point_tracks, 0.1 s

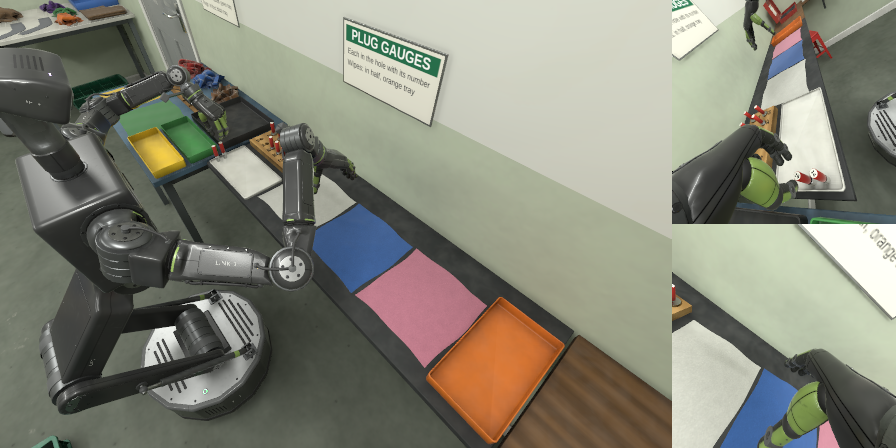R -15 -124 925, 1 66 75, 77 -49 41, 96, tips 15 -12 123, 21 106 124, 4 106 125, -13 107 122, -28 104 102. L -454 -342 1207, 2 65 76, -90 -32 30, 27, tips 15 -26 124, 24 -68 125, 6 -68 125, -10 -41 66, -22 -39 60. Base. Camera 794, -1 -66 -75
0: (328.7, 145.9, 0.835)
1: (314.1, 189.3, 0.901)
2: (344.9, 172.1, 0.949)
3: (0.015, -0.012, 0.123)
4: (0.021, 0.106, 0.124)
5: (0.004, 0.106, 0.125)
6: (-0.013, 0.107, 0.122)
7: (-0.028, 0.104, 0.102)
10: (205.6, 103.6, 1.116)
11: (211.0, 131.7, 1.214)
12: (220.8, 134.6, 1.200)
13: (0.015, -0.026, 0.124)
14: (0.024, -0.068, 0.125)
15: (0.006, -0.068, 0.125)
16: (-0.010, -0.041, 0.066)
17: (-0.022, -0.039, 0.060)
base: (0.000, 0.000, 0.000)

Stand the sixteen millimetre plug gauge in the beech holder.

10: (206.4, 104.9, 1.120)
11: (211.7, 132.9, 1.218)
12: (221.4, 135.8, 1.204)
14: (0.024, -0.069, 0.125)
16: (-0.010, -0.040, 0.065)
17: (-0.021, -0.039, 0.060)
